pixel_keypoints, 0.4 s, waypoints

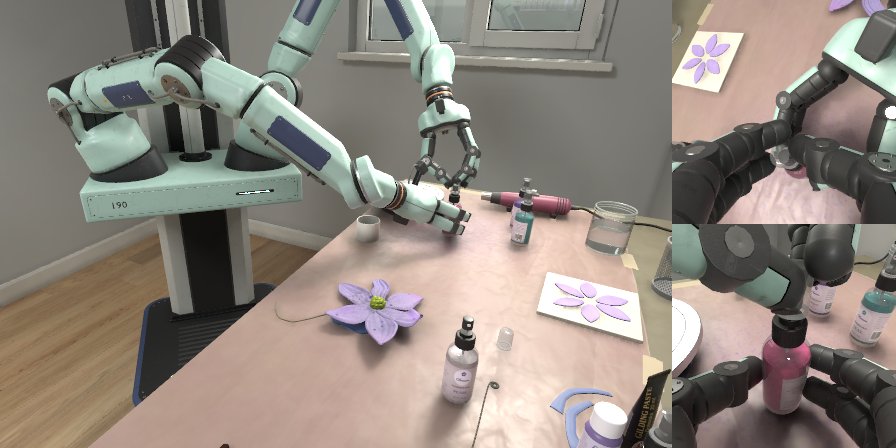R 256 -17 977, 76 22 61, 52 36 -78, 31, tips 0 -27 176, 15 26 178, -15 26 178. L 259 -100 942, 13 97 -21, -96 18 24, 3, tips 0 15 175, 15 -3 176, -15 -18 178. Camera 1180, 1 -91 -41

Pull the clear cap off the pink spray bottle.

R577468500606484495618492506t500513496i500491497m500490497 L608336488615413487622411488t500487494i500507497m500516494
